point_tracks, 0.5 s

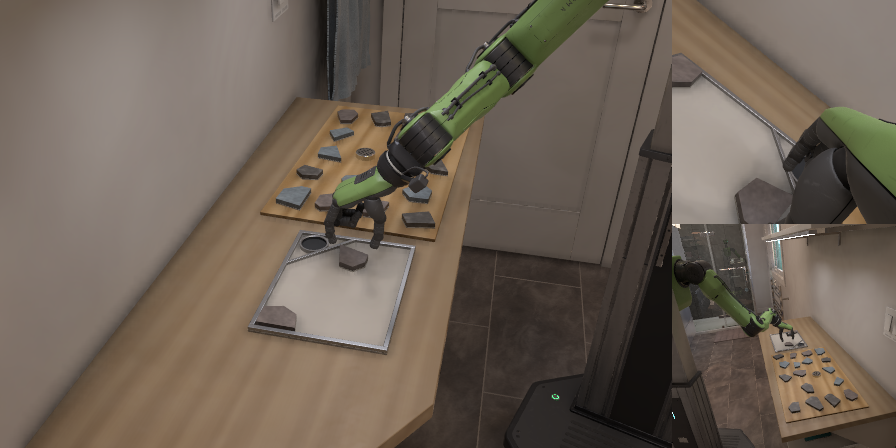R 30 26 1245, -3 84 53, -99 -12 12, 37, tips 15 11 124, 15 83 126, 6 43 74, -10 40 66. Base. Camera 732, 1 -85 -53
0: (355.8, 177.3, 1.181)
1: (368.7, 240.2, 1.242)
2: (335.9, 236.3, 1.249)
3: (0.015, 0.011, 0.124)
4: (0.015, 0.083, 0.126)
5: (0.006, 0.043, 0.074)
6: (-0.010, 0.040, 0.066)
base: (0.000, 0.000, 0.000)

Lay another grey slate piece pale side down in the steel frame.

0: (354.8, 170.5, 1.181)
1: (366.9, 233.5, 1.244)
2: (333.0, 229.0, 1.249)
3: (0.015, 0.009, 0.124)
4: (0.015, 0.085, 0.126)
6: (-0.010, 0.040, 0.065)
